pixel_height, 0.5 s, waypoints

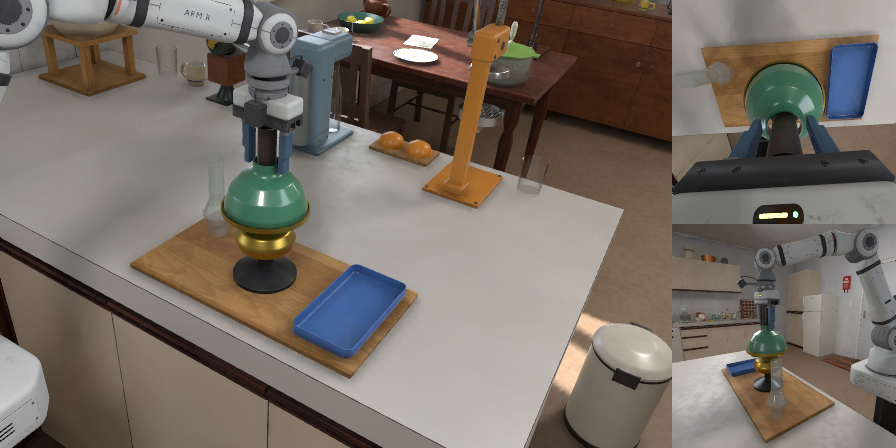R -84 475 948, 0 100 -1, 86 0 -50, 60. Base. Camera 734, 4 53 85, 100 -8 0

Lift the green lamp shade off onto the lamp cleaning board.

R266160257500500500481 B500500500
